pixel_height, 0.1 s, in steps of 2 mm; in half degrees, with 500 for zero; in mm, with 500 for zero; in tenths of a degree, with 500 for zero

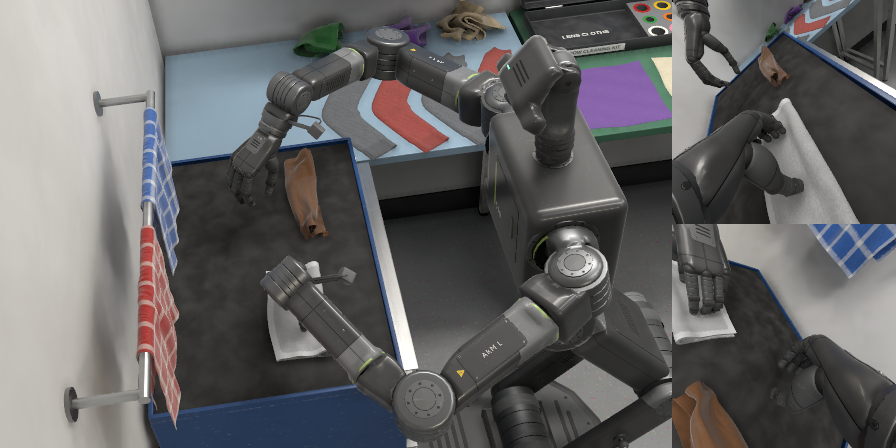R -234 1234 1289, -6 100 -6, -74 -8 -67, 33, tips 15 23 124, 21 70 125, 4 71 125, -13 71 122, -27 73 110. L -148 1306 1052, 0 100 0, 14 0 -99, 76, tips 15 -1 125, 21 -92 125, 4 -93 126, -13 -93 122, -27 -90 109. Base. Camera 2286, -4 72 70, 100 6 0

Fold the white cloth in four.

R258194526500500500499t500500500i500500500m500500500r500500500l500499500 L300307488500500500499t500500500i500501500r500500500l499497498 B500500500
